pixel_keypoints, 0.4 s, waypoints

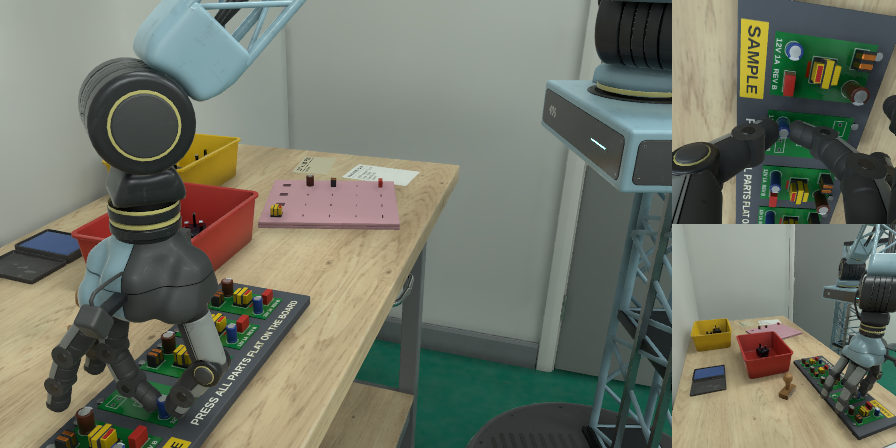R -170 167 605, -3 92 39, -96 -13 23, 5, tips 0 -16 175, 30 96 176, 0 13 177, -30 97 175. Camera 431, 0 -92 -39

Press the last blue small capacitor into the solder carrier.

R316590499336753500317748498t500499500i500499500m500500500r500498501
